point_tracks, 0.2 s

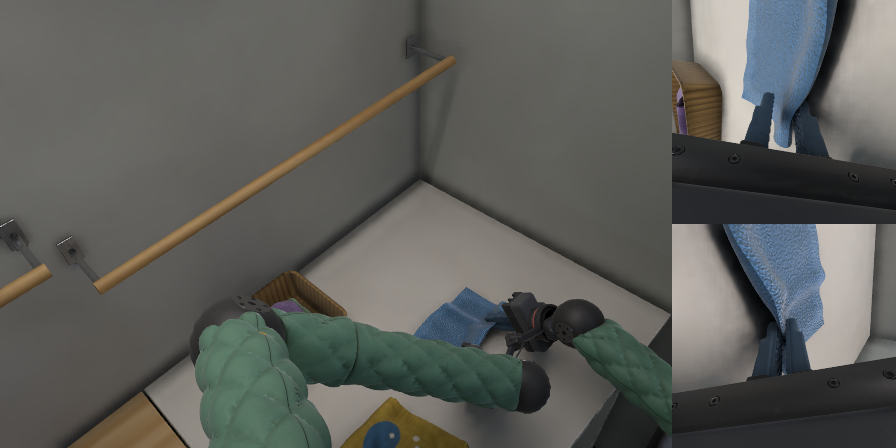R 329 202 1194, -48 12 87, -51 -85 -17, 6. L 218 284 1128, -43 9 90, 51 84 16, 22. Base. Camera 1037, -10 -71 -70
0: (538.1, 321.4, 1.090)
1: (495.5, 324.8, 1.196)
2: (489.7, 314.6, 1.192)
10: (485.8, 376.5, 1.020)
11: (450.5, 375.5, 1.131)
12: (440.2, 358.4, 1.125)
base: (0.000, 0.000, 0.000)

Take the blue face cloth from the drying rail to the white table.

0: (536.6, 319.0, 1.089)
1: (495.6, 325.2, 1.196)
2: (486.8, 309.6, 1.189)
10: (483.9, 373.9, 1.019)
11: (449.5, 374.4, 1.131)
12: (437.7, 354.8, 1.123)
